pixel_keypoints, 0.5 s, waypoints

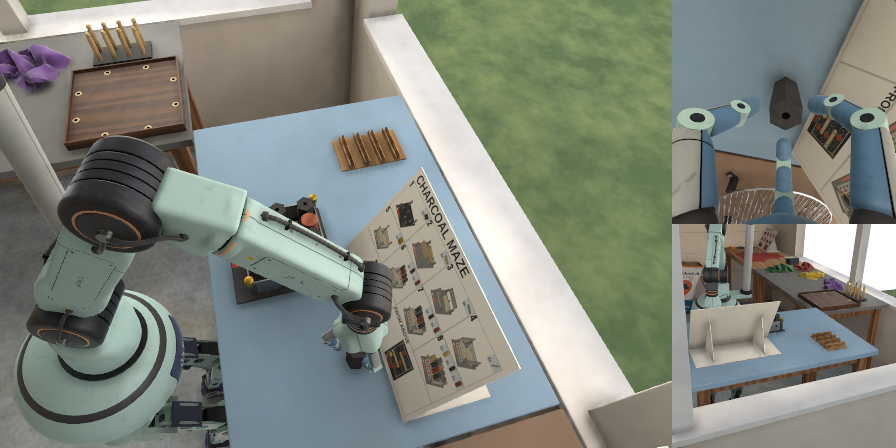R 41 239 836, -2 55 84, 100 0 3, 56, tips 0 -36 146, 31 18 146, -31 18 146. Base. Camera 932, 1 -55 -84

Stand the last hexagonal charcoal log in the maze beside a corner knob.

R522657532t500500500i500500500m500500500 B500500500
